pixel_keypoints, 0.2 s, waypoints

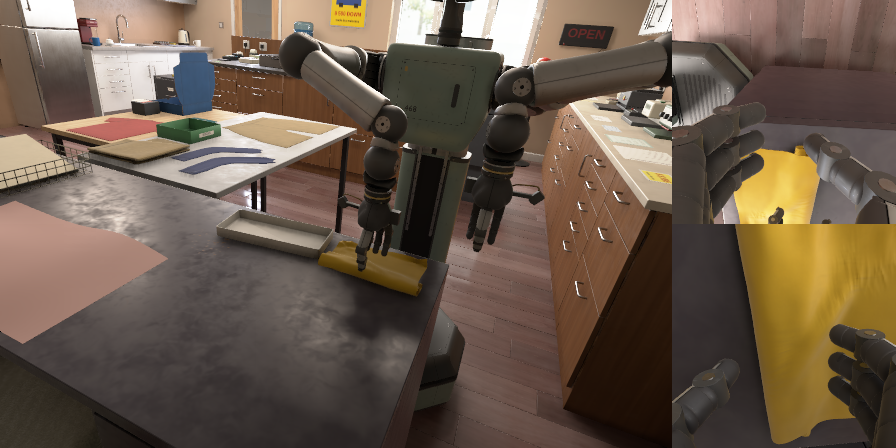R 80 75 927, -7 88 46, 45 -38 81, 69, tips 0 -45 144, 23 43 147, 0 43 147, -23 43 147. L 313 33 844, -6 89 45, -44 38 -81, 30, tips 0 25 145, 23 -23 147, 0 -23 146, -23 -23 147. Base. Camera 527, 8 -89 -44

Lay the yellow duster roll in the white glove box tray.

R538493510524573507539545512t500500500i500500500m500500500r500500500 L655444500640527503643515497t500500500i500500500m500500500r500500500 B500500500
